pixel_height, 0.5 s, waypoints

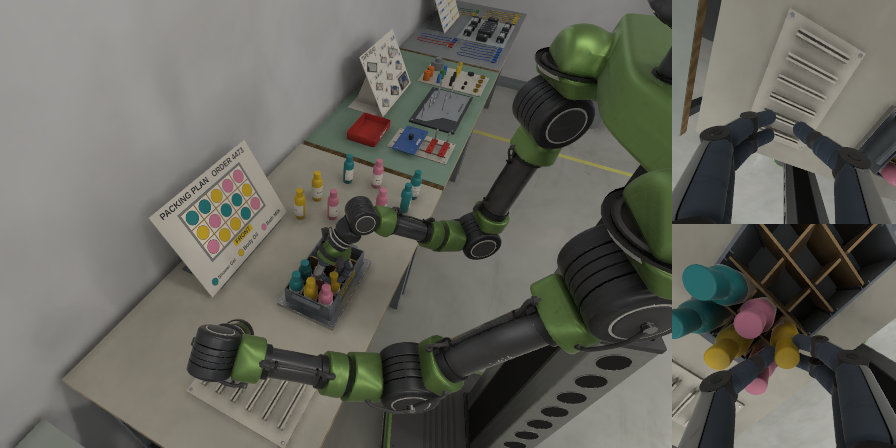R 32 898 671, 2 100 4, 91 -3 41, 15, tips 0 -15 145, 12 18 146, -12 15 146. L -165 847 379, 0 100 1, 12 -1 99, 19, tips 0 19 145, 12 -17 147, -12 -18 147. Base. Camera 1018, 3 71 70, 100 -4 0

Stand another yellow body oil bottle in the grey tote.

R332277119500500500509t500495500i500505500m500505500 L242368170500500500499t500500500i500500500m500501500 B500500500
